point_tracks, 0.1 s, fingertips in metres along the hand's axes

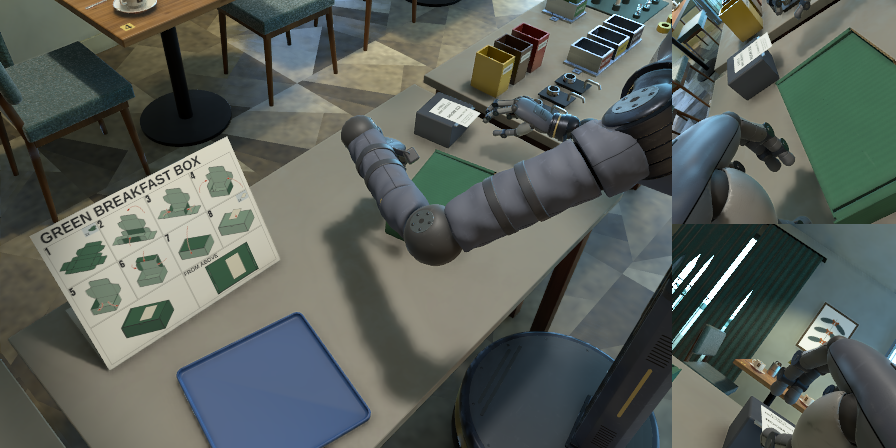R 388 -244 1543, -69 17 71, -55 -75 -35, 29, tips 15 25 124, 24 69 126, 6 69 125, -10 40 66, -22 39 59. L 121 -96 1384, 4 69 72, -52 63 -58, 48, tips 15 -14 124, 24 -76 125, 6 -79 125, -10 -40 66, -22 -40 59. Base. Camera 1071, 0 -69 -72
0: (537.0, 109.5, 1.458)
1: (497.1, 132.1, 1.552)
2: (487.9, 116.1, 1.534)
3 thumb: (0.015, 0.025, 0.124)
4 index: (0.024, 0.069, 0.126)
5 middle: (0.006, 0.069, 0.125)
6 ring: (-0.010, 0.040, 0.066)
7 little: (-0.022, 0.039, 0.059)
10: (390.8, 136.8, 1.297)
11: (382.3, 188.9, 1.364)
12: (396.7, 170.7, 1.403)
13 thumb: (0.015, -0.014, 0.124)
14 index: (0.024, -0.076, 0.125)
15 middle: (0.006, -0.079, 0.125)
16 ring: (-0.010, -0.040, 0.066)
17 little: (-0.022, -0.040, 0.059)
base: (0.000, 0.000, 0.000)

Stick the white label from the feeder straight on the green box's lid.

0: (537.2, 107.2, 1.487)
1: (495.9, 123.4, 1.582)
2: (489.2, 106.3, 1.561)
4 index: (0.023, 0.069, 0.126)
7 little: (-0.021, 0.039, 0.059)
10: (390.2, 143.9, 1.277)
11: (381.1, 194.4, 1.348)
12: (393.3, 179.8, 1.380)
13 thumb: (0.015, -0.021, 0.124)
14 index: (0.024, -0.071, 0.125)
15 middle: (0.006, -0.072, 0.125)
